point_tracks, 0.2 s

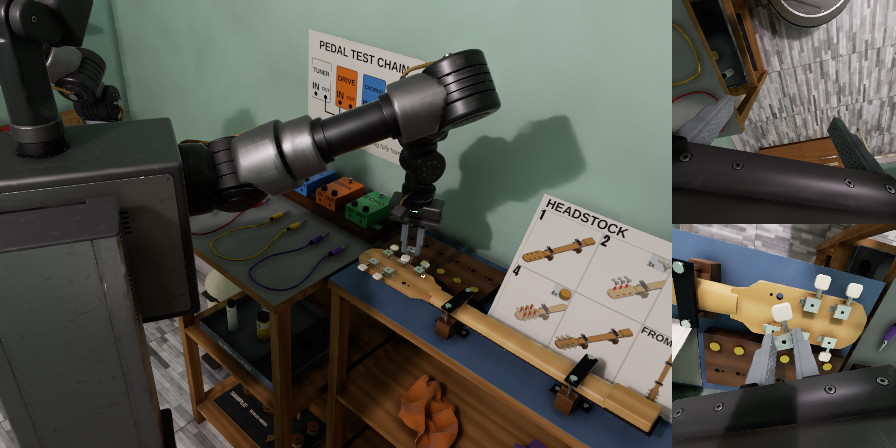R 167 52 1226, -3 85 53, -94 -20 26, 20. L -497 -75 1254, -3 85 53, -94 15 -30, 110. Base. Camera 829, 3 -85 -53
0: (416.5, 199.2, 1.162)
1: (419.5, 248.3, 1.221)
2: (401.9, 244.6, 1.232)
10: (104.5, 140.4, 1.191)
11: (83.4, 193.6, 1.235)
12: (144.6, 186.0, 1.274)
base: (0.000, 0.000, 0.000)

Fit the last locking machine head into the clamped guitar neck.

0: (412.9, 207.7, 1.144)
1: (410.9, 257.1, 1.203)
2: (403.2, 253.5, 1.214)
